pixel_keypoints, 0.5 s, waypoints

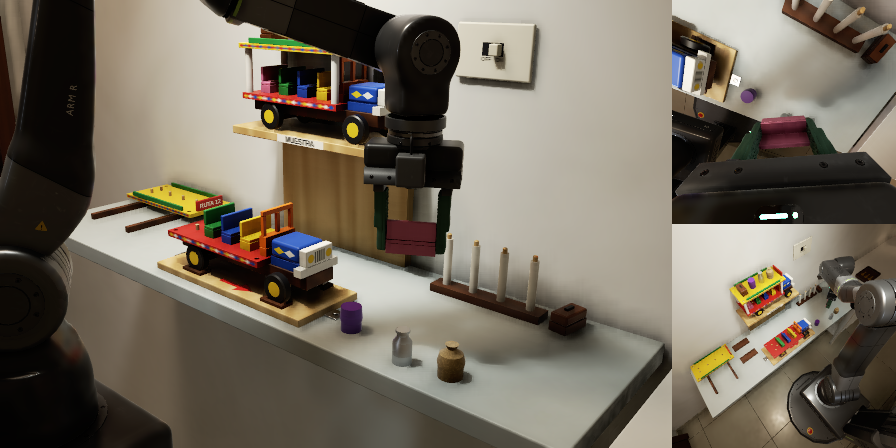R 91 20 829, 0 95 31, 98 7 -21, 60. Base. Camera 1222, 1 -95 -32

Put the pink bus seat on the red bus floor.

R502317576483447590520464556 B500500500
